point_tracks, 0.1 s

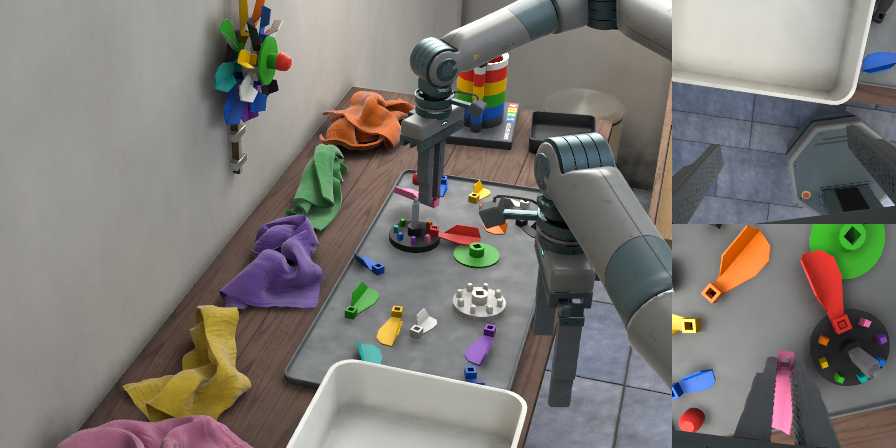R 171 -54 2045, 0 86 51, -65 39 -65, 15. L 258 162 1342, 0 86 51, 3 -51 86, 128. Camera 1048, 0 -86 -51
0: (431.3, 134.3, 1.984)
1: (434.1, 190.0, 2.057)
2: (422.6, 197.1, 2.034)
10: (560.5, 274.2, 1.281)
11: (542.2, 322.4, 1.406)
12: (559.3, 397.8, 1.278)

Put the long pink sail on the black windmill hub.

0: (437.1, 135.3, 1.967)
1: (439.5, 194.3, 2.030)
2: (429.0, 195.7, 2.026)
10: (560.4, 274.2, 1.282)
11: (542.0, 322.3, 1.406)
12: (559.1, 397.8, 1.278)
